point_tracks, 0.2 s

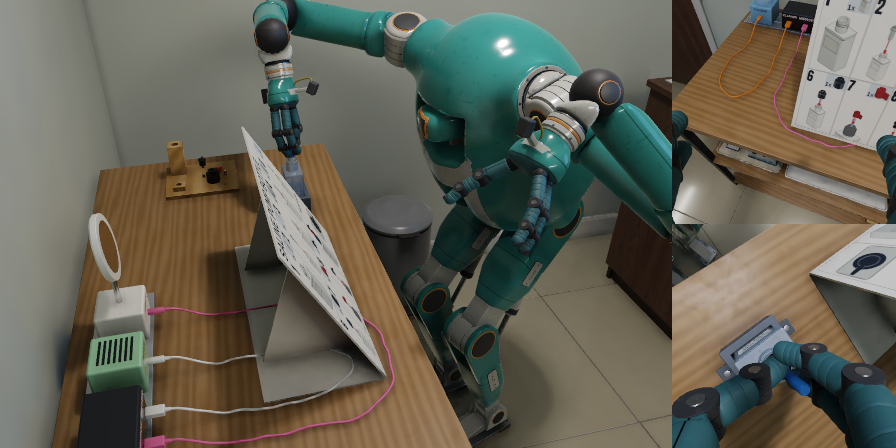R -92 -162 1351, 17 97 20, -34 25 -91, 0, tips 0 -5 145, 12 1 145, -12 9 147. L 214 -10 899, -67 74 -1, -50 -44 75, 126, tips 0 75 145, 12 -74 147, -12 -74 147. Base. Camera 1542, -2 -84 -55
0: (281.4, 90.7, 1.327)
1: (293.7, 146.6, 1.360)
2: (290.0, 147.9, 1.342)
3: (0.000, -0.005, 0.145)
4: (0.012, 0.001, 0.145)
5: (-0.012, 0.009, 0.147)
10: (541.8, 153.1, 0.900)
11: (452.9, 195.1, 0.953)
12: (522.6, 239.6, 0.844)
13: (0.000, 0.075, 0.145)
14: (0.012, -0.074, 0.147)
15: (-0.012, -0.074, 0.147)
base: (0.000, 0.000, 0.000)

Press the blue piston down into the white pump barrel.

0: (281.4, 92.5, 1.329)
1: (293.8, 148.2, 1.363)
2: (290.1, 149.5, 1.345)
3: (0.000, 0.007, 0.138)
4: (0.012, -0.006, 0.142)
5: (-0.012, -0.007, 0.140)
10: (541.5, 153.1, 0.899)
11: (452.6, 195.1, 0.953)
12: (522.4, 239.6, 0.844)
